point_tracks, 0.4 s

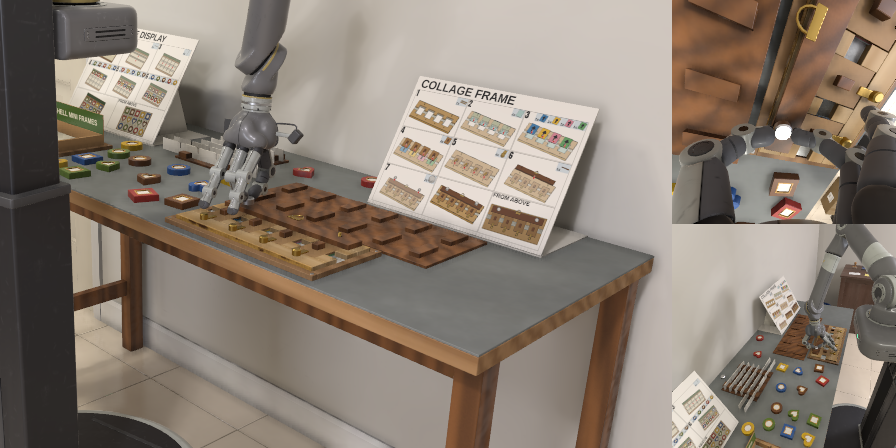R -176 -51 1708, -11 97 21, -41 14 -90, 18, tips 0 -23 158, 30 105 170, 0 19 160, -30 110 169. Base. Camera 539, 6 -95 -32
0: (252.2, 137.6, 1.683)
1: (251.4, 196.4, 1.725)
2: (241.7, 198.6, 1.691)
3: (0.000, -0.023, 0.158)
4: (0.030, 0.105, 0.170)
5: (0.000, 0.019, 0.160)
6: (-0.030, 0.110, 0.169)
base: (0.000, 0.000, 0.000)

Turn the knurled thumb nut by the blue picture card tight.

0: (249.2, 138.0, 1.685)
1: (247.7, 196.3, 1.731)
2: (246.0, 200.2, 1.685)
3: (0.000, -0.028, 0.158)
4: (0.030, 0.106, 0.170)
5: (0.000, 0.023, 0.160)
6: (-0.030, 0.111, 0.169)
